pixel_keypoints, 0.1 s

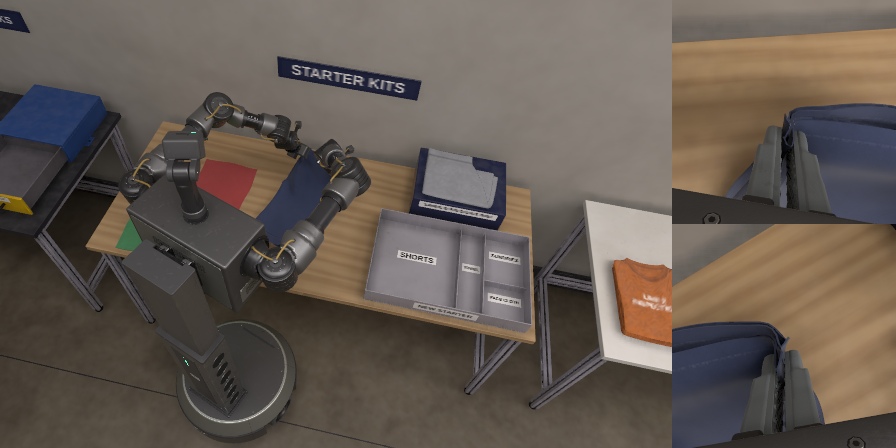R 36 -210 1977, 27 9 96, 85 45 -28, 4. L -135 -301 2032, 26 9 96, 85 45 -27, 7. Base. Camera 1681, 5 -58 -81

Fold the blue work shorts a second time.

R500414500506422500509423501 L457382500469393501466390499 B500500500
